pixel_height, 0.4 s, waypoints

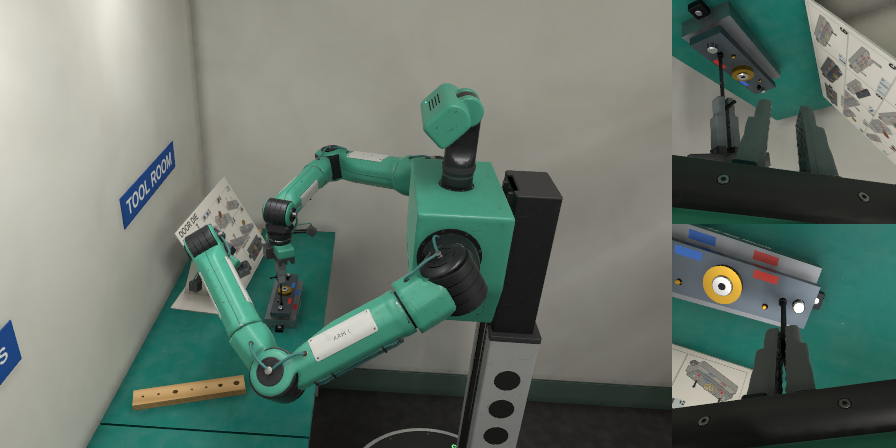R -134 919 1417, 0 100 0, 41 0 -91, 4. L -258 843 1330, 16 75 64, -82 -27 51, 22. Base. Camera 1071, 1 46 89, 100 -3 0

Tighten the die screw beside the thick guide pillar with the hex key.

R280278146501539500496 L230269228 B500500500
